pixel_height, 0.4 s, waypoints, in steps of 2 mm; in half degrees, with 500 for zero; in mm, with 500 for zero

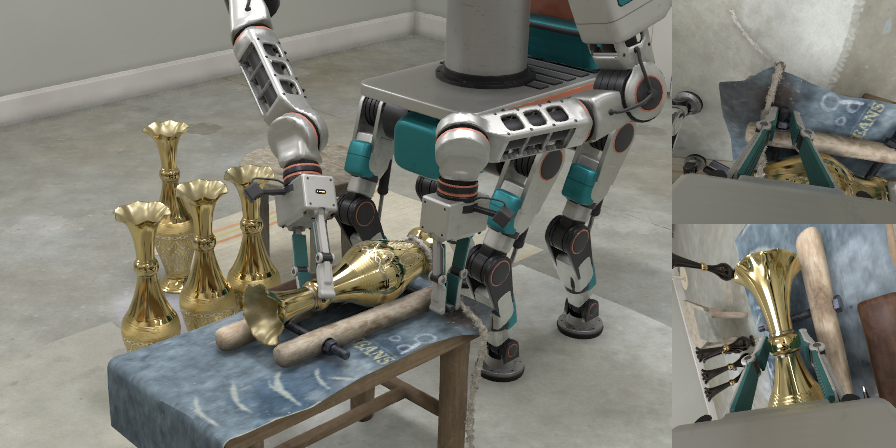R -35 782 1572, 11 76 -63, -51 59 62, 49. L 174 825 1626, -7 100 -6, -74 -10 -66, 21. Camera 1152, 0 39 92, 100 0 0

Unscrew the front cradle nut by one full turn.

R315290185501500500486 L443300163527499469489
